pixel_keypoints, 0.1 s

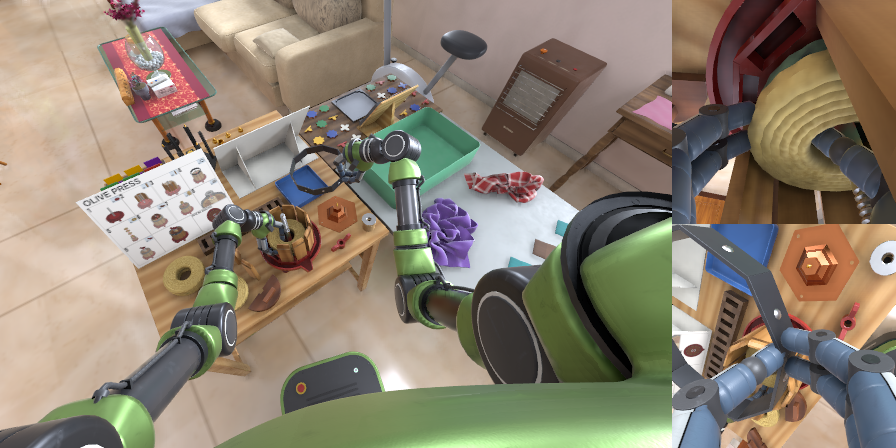R 27 -152 853, -31 28 91, 85 52 13, 0, tips 0 -7 145, 12 7 146, -12 7 146. L -210 73 1001, 28 60 75, 51 -75 42, 37, tips 0 27 144, 12 -27 146, -12 -28 146. Base. Camera 1757, 0 -51 -86

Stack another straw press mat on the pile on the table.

R523395498505422498510428499t500523486i500482490m500483491 L424496492444520490437534496t500477492i500519495m500521494 B500500500
